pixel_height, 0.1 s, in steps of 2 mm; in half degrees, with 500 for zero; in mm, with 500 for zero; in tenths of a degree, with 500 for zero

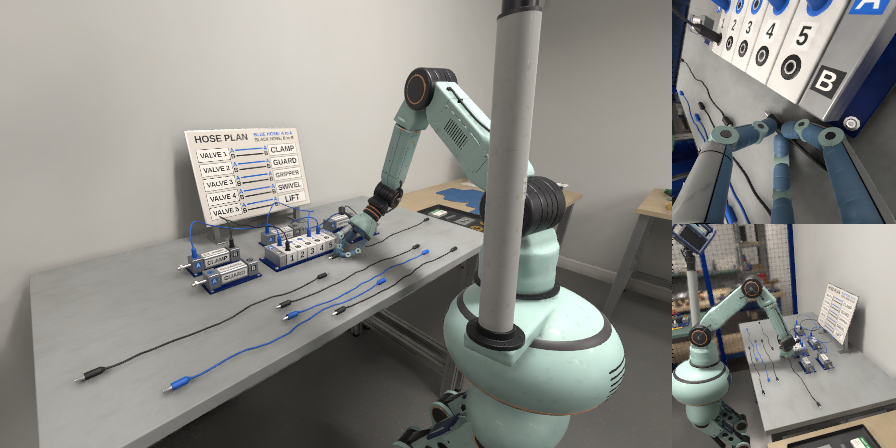R 28 459 941, -61 69 -39, 57 72 39, 6, tips 0 -18 146, 8 1 143, -7 1 143. Base. Camera 1321, 1 36 93, 100 -3 0

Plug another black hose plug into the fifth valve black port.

R340249436502500500494t500499500i491499496m509499495 B500500500
